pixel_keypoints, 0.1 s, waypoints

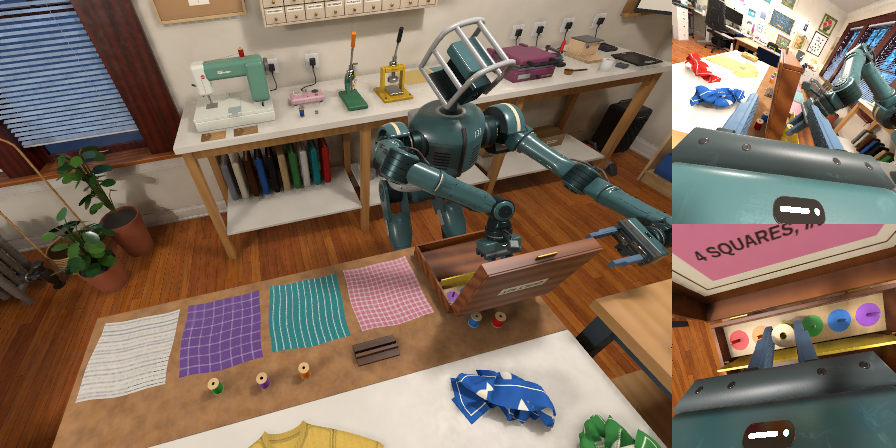R 479 152 927, 16 93 32, -97 21 -13, 27. L 659 62 773, -97 20 -12, -23 -79 58, 69. Base. Camera 864, -6 -72 -69

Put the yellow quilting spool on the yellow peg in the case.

R659523509665575508653580509 L806521501752515501778559501 B500500500
